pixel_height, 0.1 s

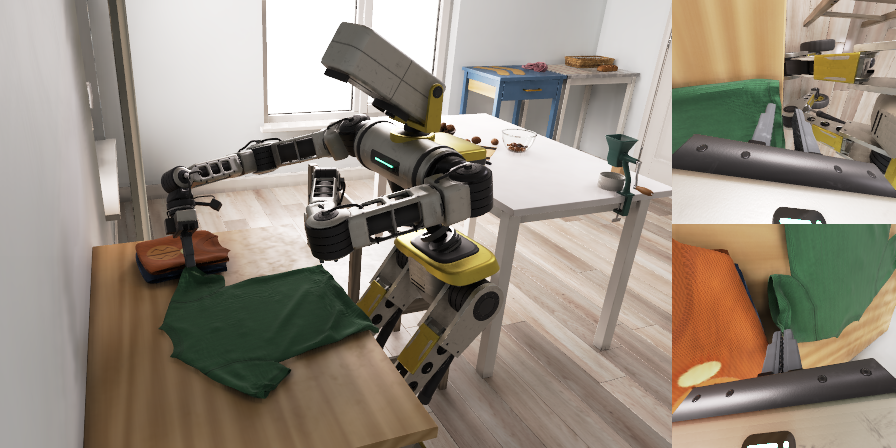R -334 661 1232, 22 83 -52, 37 -56 -74, 3. L 3 664 1288, 5 100 5, 98 -6 17, 25. Base. Camera 710, 1 41 91, 100 -3 0

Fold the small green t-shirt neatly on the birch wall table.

R189262049500500500499 L326255049501516500503
